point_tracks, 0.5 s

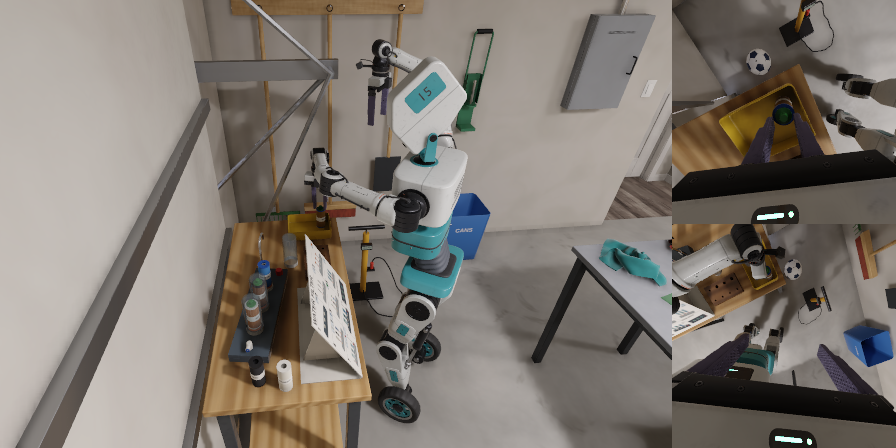R 169 -438 1615, -1 82 57, 45 -51 74, 128. L -74 -83 1837, 0 82 57, 98 11 -16, 36. Base. Camera 1105, 1 -82 -57
0: (378.3, 86.0, 1.546)
1: (369.4, 121.7, 1.560)
2: (382.8, 110.5, 1.669)
10: (318.5, 182.5, 1.769)
11: (324.9, 205.8, 1.832)
12: (313.2, 204.5, 1.842)
base: (0.000, 0.000, 0.000)

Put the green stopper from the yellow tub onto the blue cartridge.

0: (378.4, 86.0, 1.546)
1: (369.4, 121.7, 1.561)
2: (382.8, 110.5, 1.669)
10: (318.5, 181.4, 1.766)
11: (321.1, 204.5, 1.832)
12: (316.9, 204.0, 1.836)
